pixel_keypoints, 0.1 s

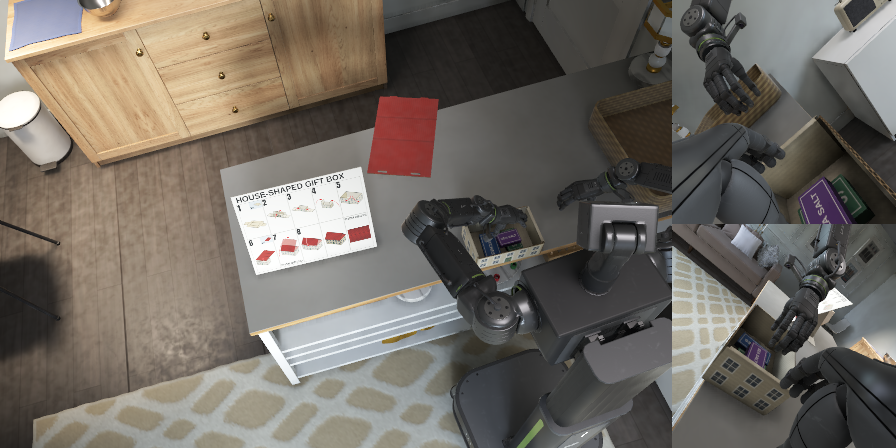R 736 -52 1836, -9 51 86, -100 -2 -9, 63, tips 12 2 104, 18 77 105, 3 77 105, -11 77 103, -24 78 91. L 547 16 1862, 27 45 85, -93 34 12, 80, tips 12 7 104, 17 -86 105, 3 -86 105, -11 -87 102, -23 -85 87. Base. Camera 2518, -12 -50 -86

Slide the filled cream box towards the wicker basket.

R737448505736480505708481505t500501500i500501500m500500500r500500500l500500500 L658481496643517496676498496i500500500m500500500r500500500l500500500 B500500500
